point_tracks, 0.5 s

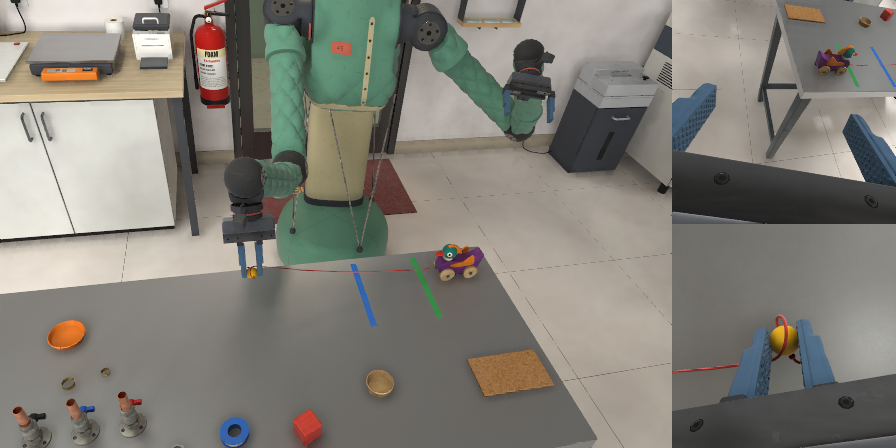R -187 104 1113, 3 97 23, -97 8 -21, 23. L 534 -304 1393, -14 92 -37, -99 -16 -1, 110. Camera 899, 7 -76 -64
0: (246.8, 216.9, 1.085)
1: (260.6, 268.7, 1.117)
2: (241.0, 270.7, 1.108)
10: (527.6, 78.2, 1.438)
11: (504.5, 109.6, 1.393)
12: (550.7, 117.0, 1.394)

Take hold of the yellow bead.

0: (226.8, 217.1, 1.073)
1: (234.7, 270.3, 1.101)
2: (225.3, 271.0, 1.098)
10: (527.6, 78.2, 1.438)
11: (504.5, 109.6, 1.393)
12: (550.6, 116.9, 1.394)
